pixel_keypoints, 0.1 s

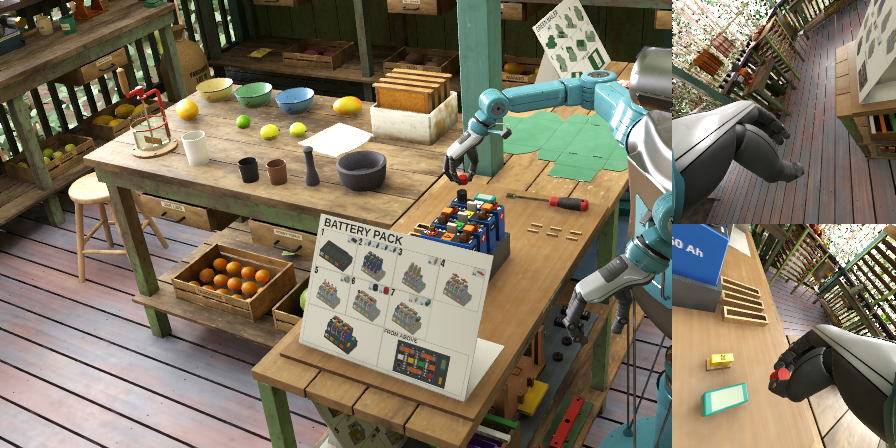R 351 -125 2212, 15 84 51, -97 22 -8, 15, tips 15 30 124, 21 58 125, 4 62 125. L 415 167 1264, 12 85 51, 98 -17 5, 43, tips 15 -18 125, 21 -76 126, 5 -76 126. Base. Camera 2036, -12 -85 -51

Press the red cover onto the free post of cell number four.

R607365475615423476608426476t502515496i499490496m500495498 L763562500778652500741661500t500500500i500500500 B500500500
